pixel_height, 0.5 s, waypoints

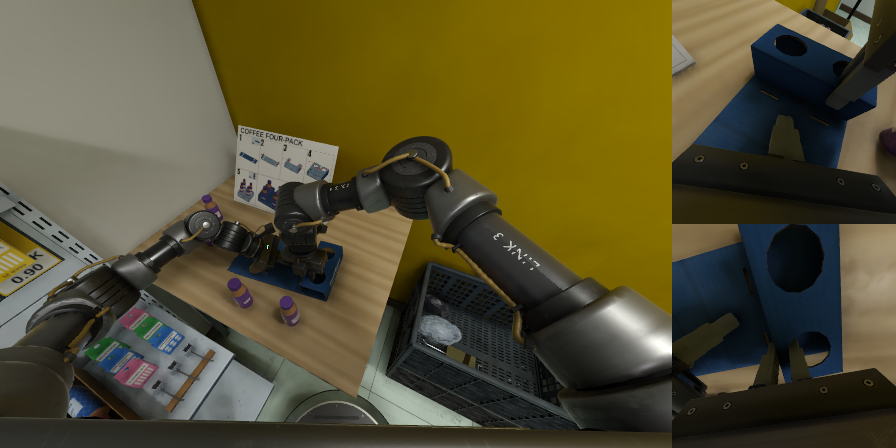R -82 589 343, 0 100 1, 95 0 -30, 15. L -135 613 406, 77 63 1, 1 1 -100, 0. Base. Head 1 47. Camera 631, 0 73 69, 100 0 0

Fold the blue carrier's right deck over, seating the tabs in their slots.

R308277034499500497494 L294263010498499501501 B500500499
